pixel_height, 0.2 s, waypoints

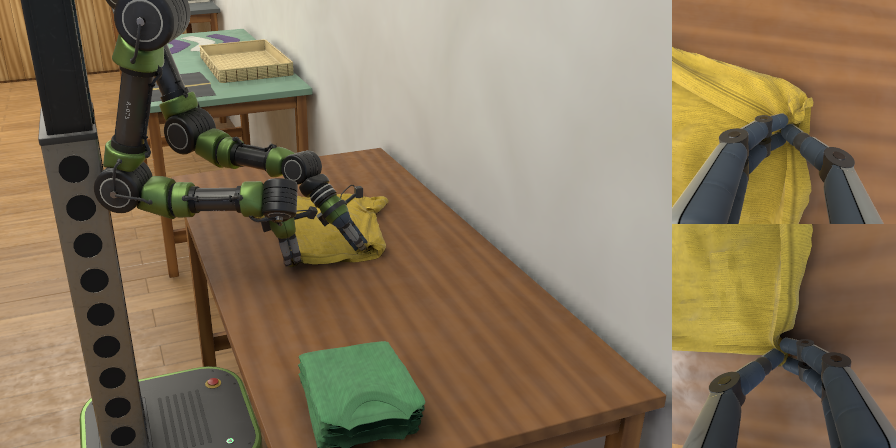R -130 849 1596, 12 97 23, 31 18 -93, 0, tips 0 -8 145, 12 5 147, -12 5 146. L 36 844 1652, 50 85 17, 31 0 -95, 0, tips 0 6 146, 12 -4 148, -12 -4 148. Base. Camera 876, -1 43 90, 100 3 0

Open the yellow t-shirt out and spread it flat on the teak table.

Rt500515493i500489495m500490495 L360242033500500500504t500512499i500488499m500488499 B500500500
